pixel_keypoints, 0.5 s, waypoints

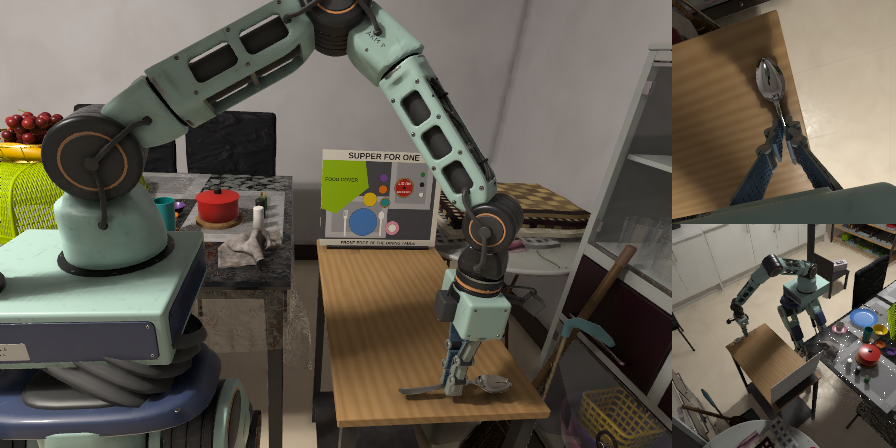R 188 253 621, -7 91 41, 9 41 -91, 6. Base. Camera 1248, 6 -91 -41

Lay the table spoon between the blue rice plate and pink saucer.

R632595474614684472619697479 B500500500
